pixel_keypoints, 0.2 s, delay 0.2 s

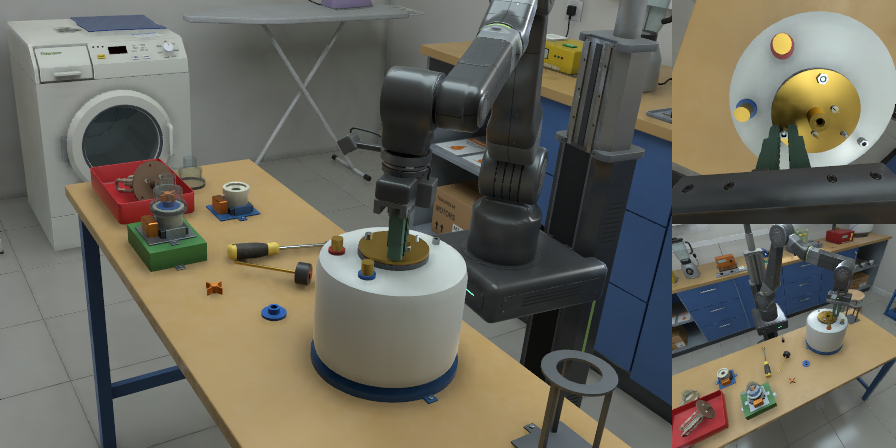R 88 36 1094, -5 91 42, 37 -37 85, 9. Camera 698, 5 -91 -42

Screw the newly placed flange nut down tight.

R567419500554536510567535491
